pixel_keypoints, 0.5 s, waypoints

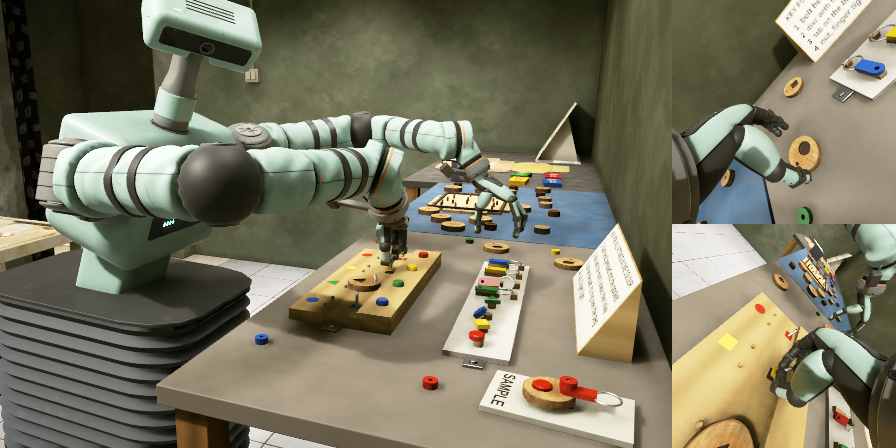R 94 71 968, -1 97 23, 47 -20 86, 0, tips 15 31 90, 16 44 92, 5 37 58. L 326 12 1155, -1 97 23, -93 -9 36, 61, tips 13 -3 104, 20 -77 106, 5 -76 105. Base. Camera 1118, 1 -97 -23

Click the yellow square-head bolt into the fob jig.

R557457499552563497557558501t501501500i501499500m500500500 L662425501636509501680515501t500501500i500500500m500500500 B500500500
